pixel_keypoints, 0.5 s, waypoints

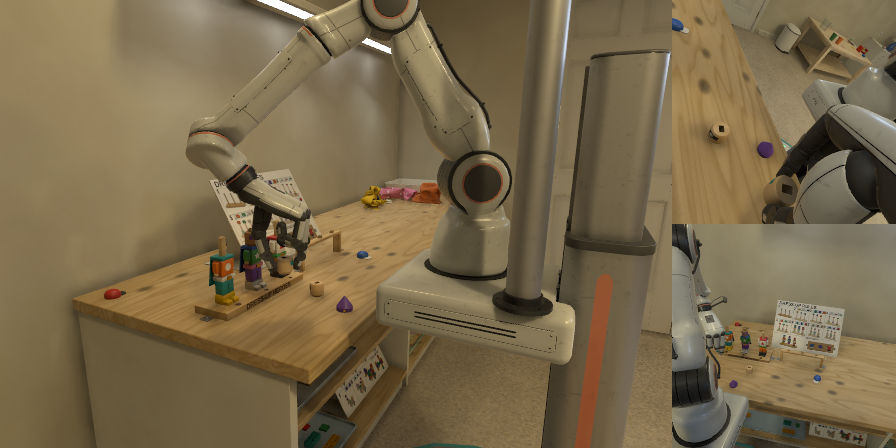R -111 84 944, 2 98 21, 96 -8 25, 15, tips 22 40 176, 22 91 178, 9 61 93, -14 58 83, -30 58 75. Base. Camera 415, 0 -98 -21

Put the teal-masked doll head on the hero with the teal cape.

R406424515404504523412505507t501511497i501489497m500503496r499503497l500502497 B500500500
